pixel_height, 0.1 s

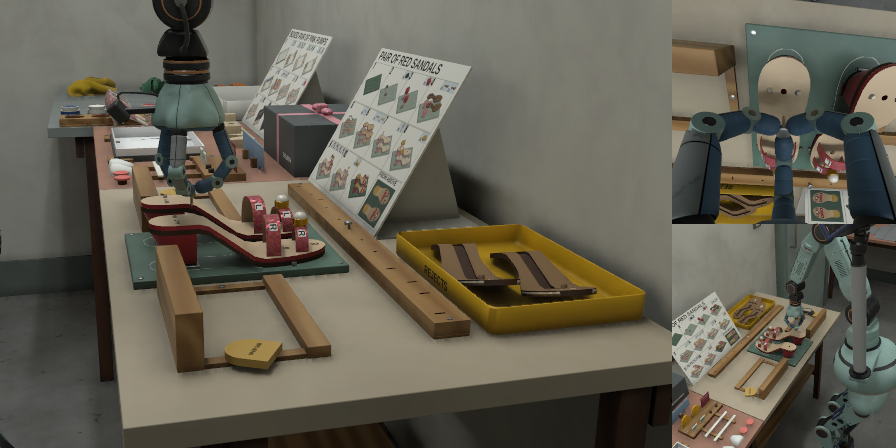R -190 268 1111, 1 100 0, 15 0 99, 9, tips 0 -13 132, 10 6 132, -11 6 132. Base. Camera 377, 0 27 96, 100 -1 0

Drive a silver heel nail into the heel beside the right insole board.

R175199103500509501491t500505497i492496494m507496495 B500500500
